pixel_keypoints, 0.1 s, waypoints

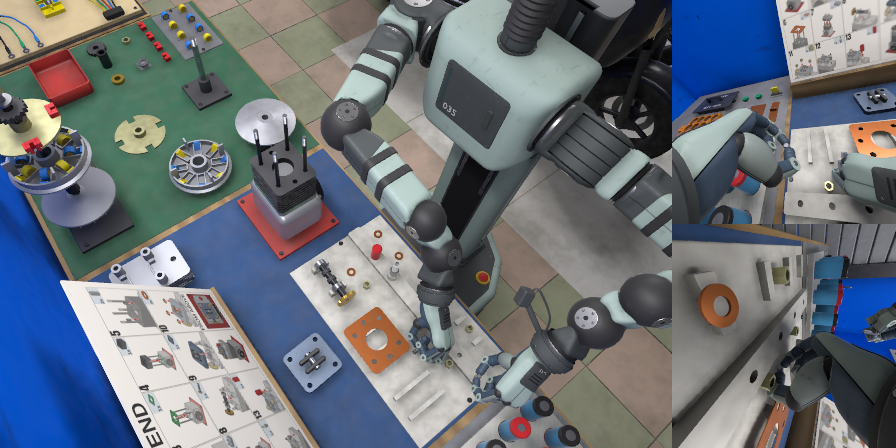R 149 237 881, -53 67 52, 55 74 -38, 2, tips 15 29 89, 16 49 89, 5 37 59, -8 34 53. L 221 245 757, -49 22 84, 42 -79 45, 0, tips 15 -29 90, 16 -46 92, 5 -36 57, -8 -35 51. Base. Camera 880, 4 -48 -88

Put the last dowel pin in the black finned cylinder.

R622635500576684499581695501t500501500i500499500m500500498r500500498 L701734501639719501635737501t501497499i500503499m500500501r500500500 B500500500
